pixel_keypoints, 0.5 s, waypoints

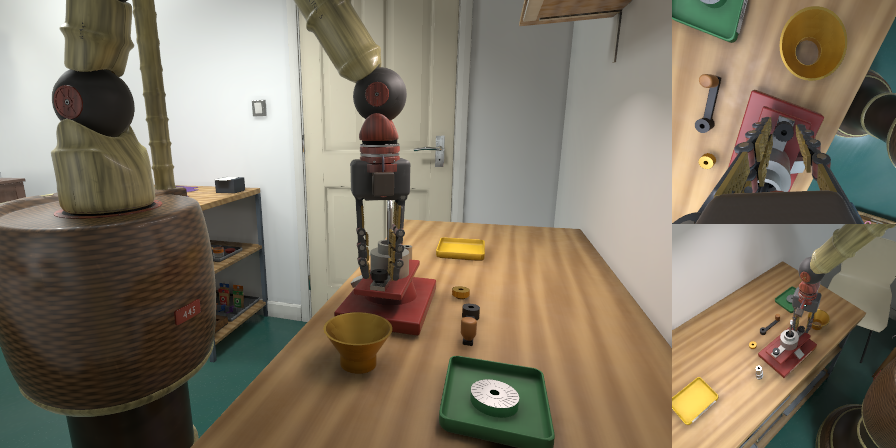R 74 70 711, 2 97 24, -100 3 -3, 35. Base. Camera 346, -3 -97 -23

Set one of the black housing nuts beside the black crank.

R541456500551562484533557516 B500500500
